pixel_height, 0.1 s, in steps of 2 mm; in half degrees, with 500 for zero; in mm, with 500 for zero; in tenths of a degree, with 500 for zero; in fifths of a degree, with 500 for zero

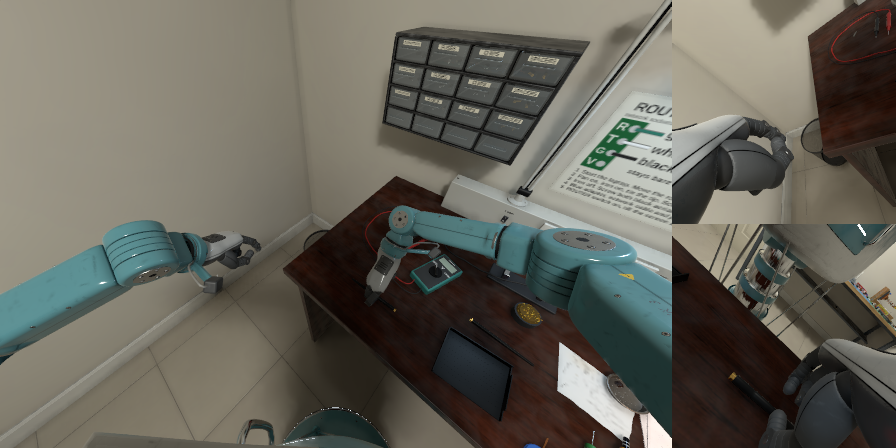R 112 576 279, 0 100 -1, -66 -1 -76, 12, tips 18 28 106, 18 66 108, 6 43 74. L -219 440 275, 0 100 0, -23 0 -97, 0, tips 33 -78 95, 29 -110 121, 5 -40 64. Base. Head 3 47. Camera 1343, 0 73 69, 100 0 0

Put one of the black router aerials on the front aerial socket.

R375296376500500500501t500500500i500500500m500500500 Lt501500500i500500500m500500500 E499500
